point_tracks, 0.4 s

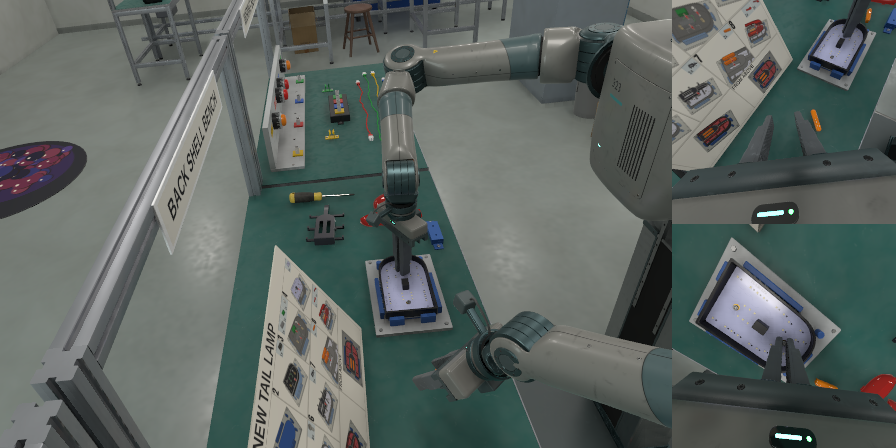R 162 107 1186, 10 79 60, -53 -47 71, 8. L 165 261 848, -31 40 86, 75 -45 48, 40. Base. Camera 1705, -10 -79 -60
0: (400.7, 228.2, 1.114)
1: (405.1, 270.0, 1.176)
2: (398.0, 263.9, 1.196)
10: (466.7, 361.9, 0.745)
11: (440.6, 362.6, 0.863)
12: (418.0, 383.1, 0.834)
base: (0.000, 0.000, 0.000)

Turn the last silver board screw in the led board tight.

0: (401.3, 228.4, 1.114)
1: (400.2, 269.7, 1.179)
2: (403.0, 264.4, 1.193)
10: (466.7, 362.1, 0.745)
11: (440.7, 362.7, 0.863)
12: (418.1, 383.2, 0.834)
